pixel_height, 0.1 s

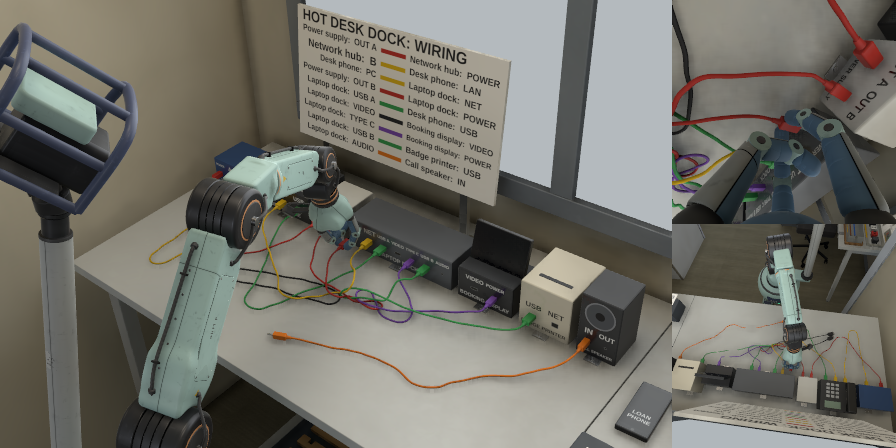R -65 1136 1520, 16 96 22, 63 -27 73, 19, tips 0 29 102, 12 3 147, -11 3 147. Base. Camera 1179, -4 58 81, 100 7 0

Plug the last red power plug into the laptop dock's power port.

R343240044501501499496t500500500i480497489m520497490
